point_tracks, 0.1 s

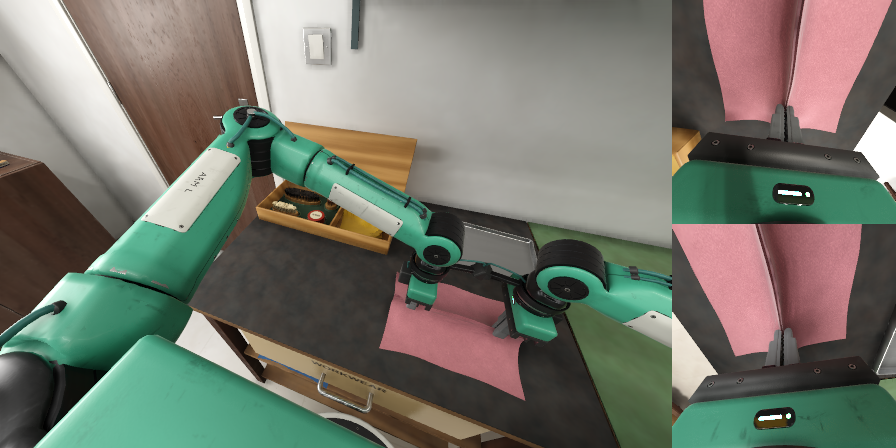R 344 222 475, 0 74 67, 36 -62 69, 2. L 176 180 522, 0 74 67, -37 62 -69, 2. Camera 522, 0 -74 -67
0: (532.5, 299.6, 0.395)
1: (499.8, 334.2, 0.468)
2: (498.3, 324.2, 0.483)
10: (425.2, 269.6, 0.442)
11: (410.7, 305.4, 0.514)
12: (412.0, 297.1, 0.530)

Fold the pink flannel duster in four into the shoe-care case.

0: (549.2, 283.7, 0.363)
1: (511.1, 323.0, 0.437)
2: (509.4, 313.7, 0.450)
10: (431.7, 253.9, 0.410)
11: (415.3, 294.1, 0.483)
12: (416.4, 286.4, 0.497)
